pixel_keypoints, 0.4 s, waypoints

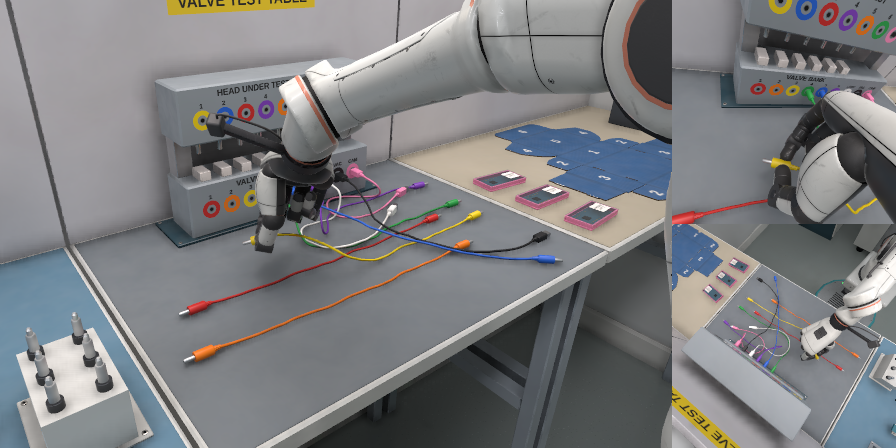R -114 30 827, -27 88 40, -6 -43 90, 0, tips 25 51 154, 26 79 156, 9 64 89, -15 61 80, -31 59 73. Base. Camera 1312, 1 -89 -45

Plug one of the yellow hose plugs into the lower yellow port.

R446408541430504564435495560t501508496i501493497m500500500r500500500l501500501 B500500500
